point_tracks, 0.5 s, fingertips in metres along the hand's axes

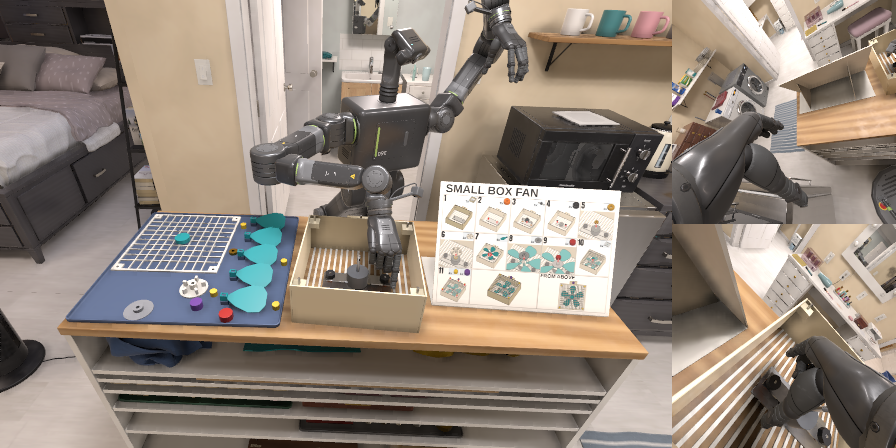R 127 114 900, -3 83 55, 17 55 -82, 68, tips 15 -9 124, 15 102 125, 6 44 74, -10 40 66, -21 39 59. L 494 -455 1088, -3 84 55, -39 -51 76, 96, tips 15 12 123, 21 -106 124, 4 -106 125, -13 -107 122, -28 -104 102. Base. Camera 640, 3 -84 -55
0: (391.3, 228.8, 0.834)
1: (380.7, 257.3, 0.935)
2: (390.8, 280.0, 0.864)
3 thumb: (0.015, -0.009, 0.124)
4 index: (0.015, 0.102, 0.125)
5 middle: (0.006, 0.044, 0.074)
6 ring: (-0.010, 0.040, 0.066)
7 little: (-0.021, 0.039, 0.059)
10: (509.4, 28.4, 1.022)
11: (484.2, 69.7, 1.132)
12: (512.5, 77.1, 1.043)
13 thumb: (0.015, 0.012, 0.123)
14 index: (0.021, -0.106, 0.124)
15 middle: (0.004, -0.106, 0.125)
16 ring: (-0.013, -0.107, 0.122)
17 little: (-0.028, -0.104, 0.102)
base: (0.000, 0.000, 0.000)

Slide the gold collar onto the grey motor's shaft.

0: (367.1, 207.2, 0.821)
1: (360.8, 242.6, 0.909)
2: (365.2, 255.4, 0.866)
3 thumb: (0.015, 0.015, 0.107)
4 index: (0.015, 0.079, 0.109)
6 ring: (-0.010, 0.040, 0.065)
